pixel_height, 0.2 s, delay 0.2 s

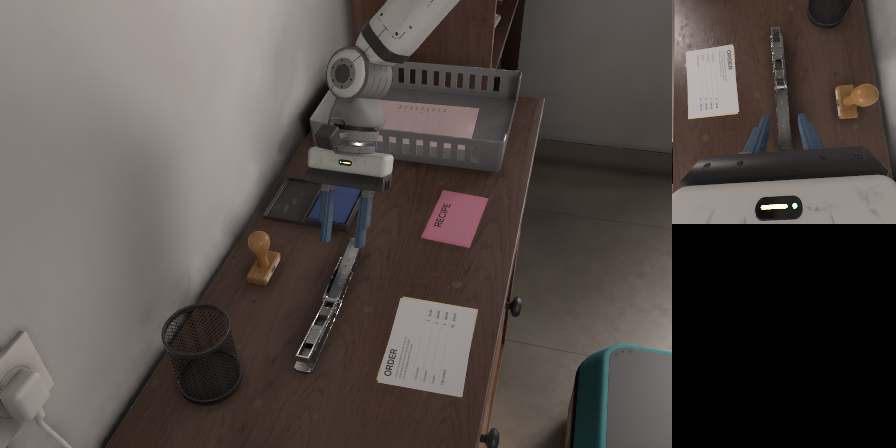R -34 629 729, -16 87 -46, -95 0 32, 40. Camera 698, -4 64 77, 100 7 0

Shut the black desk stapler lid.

R353218056481499507501
